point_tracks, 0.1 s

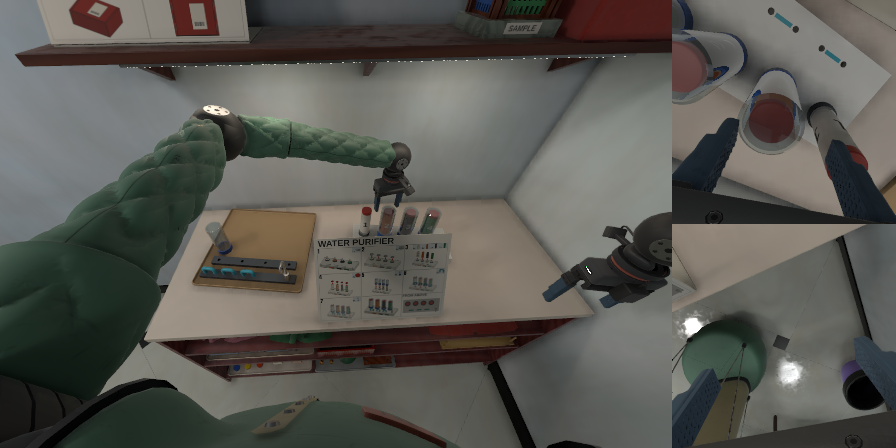R 536 165 526, 0 68 74, 99 8 -8, 110. L 191 -69 896, 1 67 74, -96 21 -19, 72. Base. Head 7 47. Camera 817, -1 -68 -74
0: (626.2, 268.4, 0.437)
1: (546.2, 294.3, 0.531)
2: (609.6, 300.8, 0.520)
10: (391.0, 179.0, 0.807)
11: (374.3, 207.2, 0.887)
12: (396.8, 202.4, 0.904)
base: (0.000, 0.000, 0.000)
head: (0.119, 0.821)

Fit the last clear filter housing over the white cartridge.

0: (626.4, 268.3, 0.436)
1: (546.2, 294.2, 0.530)
2: (609.7, 300.7, 0.519)
10: (381.4, 172.0, 0.782)
11: (366.0, 203.0, 0.858)
12: (387.5, 195.7, 0.884)
